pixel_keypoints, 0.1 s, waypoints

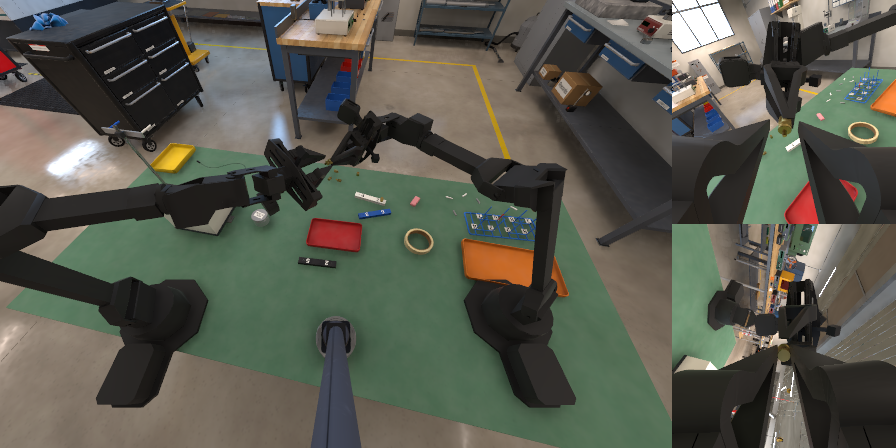R -4 -147 507, -75 54 -37, 22 -32 -92, 11. L -26 -133 496, 65 -38 65, 59 80 -13, 26. Head 0 55. Camera 1508, 0 -57 -82

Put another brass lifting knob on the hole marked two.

R534370500497407493499397505 L443429498492421499480397499 E498499
